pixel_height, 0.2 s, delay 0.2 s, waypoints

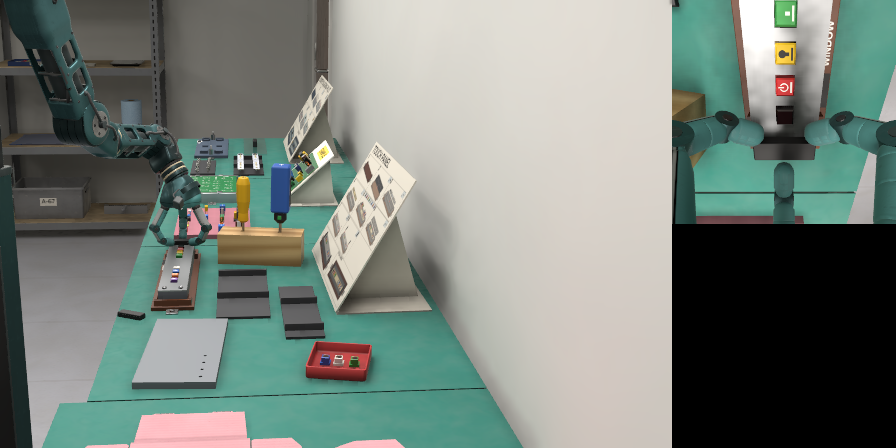R -344 599 2026, 0 100 0, -91 0 41, 39, tips 0 -28 136, 24 14 137, -24 14 137. Base. Camera 638, 0 26 97, 100 -1 0

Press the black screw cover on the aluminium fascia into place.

R181243039500500500487t500502500i497498499m504498498 B501500500
